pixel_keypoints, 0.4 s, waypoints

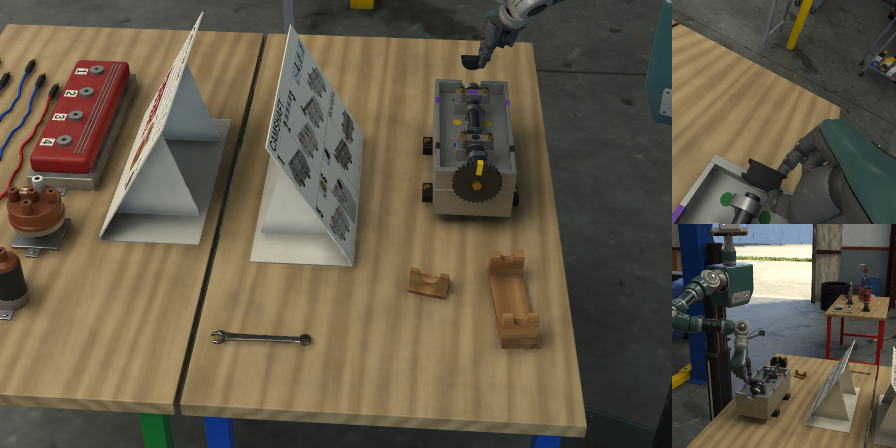R 300 -339 2150, -26 78 56, 6 -57 82, 6, tips 15 32 124, 15 61 125, 6 45 63, -10 43 55, -22 42 51. Base. Camera 1308, 0 -77 -64

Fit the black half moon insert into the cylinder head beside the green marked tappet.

R664193510644274511643268509t501512497i502488496m500500500r500500500l501499500 B500500500
